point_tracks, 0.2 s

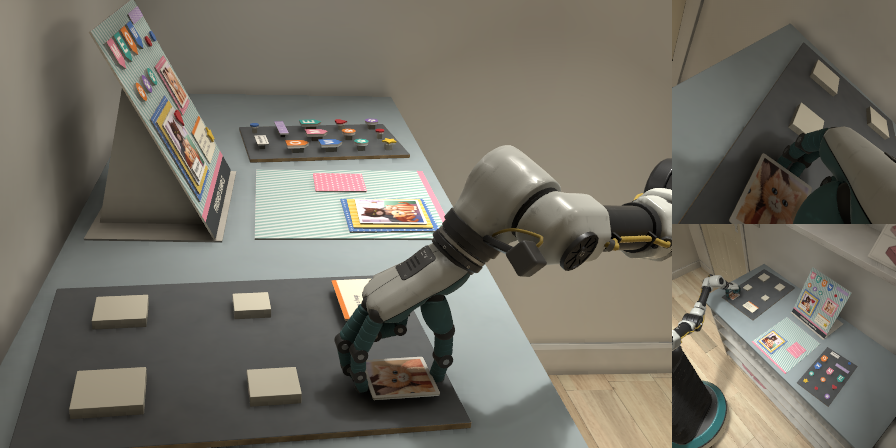R 65 155 868, -4 92 39, -99 3 -17, 66, tips 15 6 124, 24 87 125, 6 87 125, -10 40 61, -21 39 56. Base. Camera 506, 4 -92 -39
0: (405.1, 268.7, 0.821)
1: (437.2, 369.4, 0.875)
2: (356.6, 374.7, 0.861)
3: (0.015, 0.006, 0.124)
4: (0.024, 0.087, 0.125)
5: (0.006, 0.087, 0.125)
6: (-0.010, 0.040, 0.061)
7: (-0.021, 0.039, 0.056)
base: (0.000, 0.000, 0.000)

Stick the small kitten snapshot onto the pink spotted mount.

0: (405.4, 264.0, 0.819)
1: (430.8, 365.7, 0.872)
2: (363.7, 370.0, 0.860)
3: (0.016, 0.013, 0.124)
4: (0.024, 0.085, 0.125)
5: (0.006, 0.084, 0.124)
6: (-0.010, 0.040, 0.060)
7: (-0.021, 0.039, 0.055)
